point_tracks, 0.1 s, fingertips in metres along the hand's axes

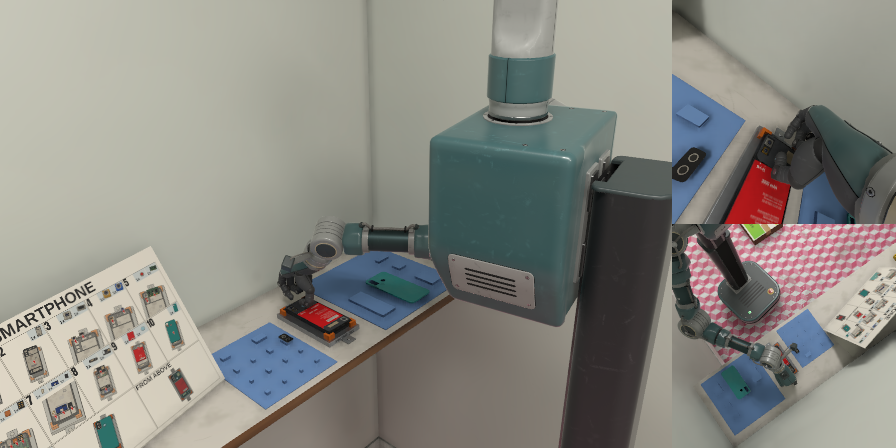R -89 184 1426, 5 91 41, -70 -26 66, 13, tips 17 27 106, 17 67 108, 6 43 74, -10 40 66, -22 39 60. Base. Camera 1630, -5 -91 -41
0: (292.5, 256.3, 1.377)
1: (301.3, 304.6, 1.415)
2: (291.9, 299.7, 1.437)
3 thumb: (0.017, 0.027, 0.106)
4 index: (0.017, 0.067, 0.108)
5 middle: (0.006, 0.043, 0.074)
6 ring: (-0.010, 0.040, 0.066)
7 little: (-0.022, 0.039, 0.060)
base: (0.000, 0.000, 0.000)

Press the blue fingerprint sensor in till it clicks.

0: (293.4, 260.1, 1.380)
1: (302.1, 308.2, 1.418)
2: (292.7, 303.3, 1.440)
